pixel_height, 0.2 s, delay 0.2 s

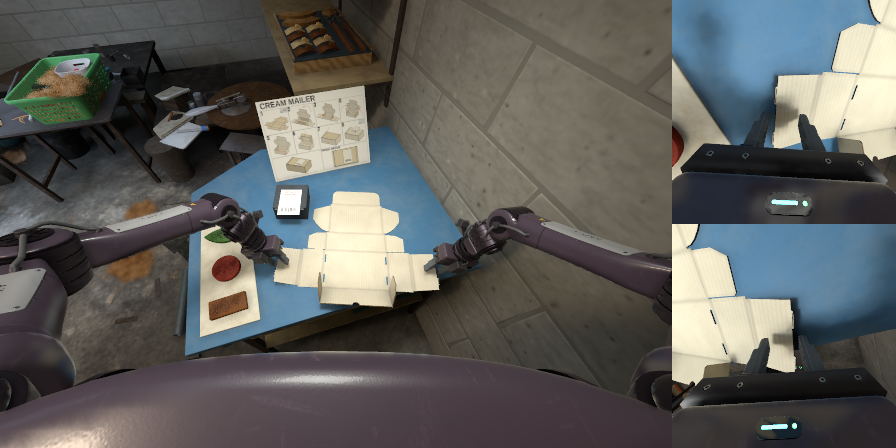R 312 731 319, -31 95 2, 95 31 -5, 42. L -185 730 345, 32 95 -2, 95 -32 -5, 42. Base. Head 0 56. Camera 763, 0 83 56, 100 0 0

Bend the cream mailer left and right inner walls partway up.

R430269021501500507500 L281262021500500493500 B500500500 E499500
